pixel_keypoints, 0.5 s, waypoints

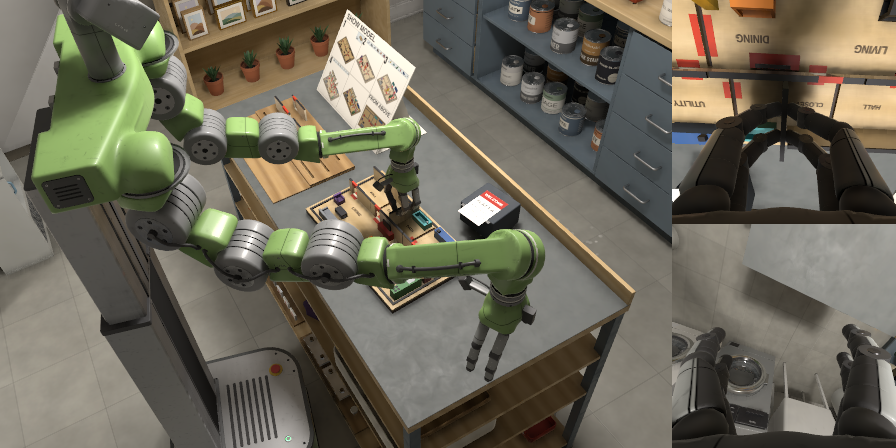R 305 218 1204, 10 67 73, 60 -62 50, 126, tips 18 -74 147, 18 74 147, -18 74 147, -18 -74 147. L 182 -46 1775, 7 70 71, -53 -58 62, 0, tips 18 8 145, 18 -8 146, -18 -9 146, -18 8 146. Base. Camera 1353, -10 -68 -73

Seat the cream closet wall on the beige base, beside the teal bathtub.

R667615501642715500678631501 L563428500562475500565478502t500489494i501518491m501517493r501481490 B500500500
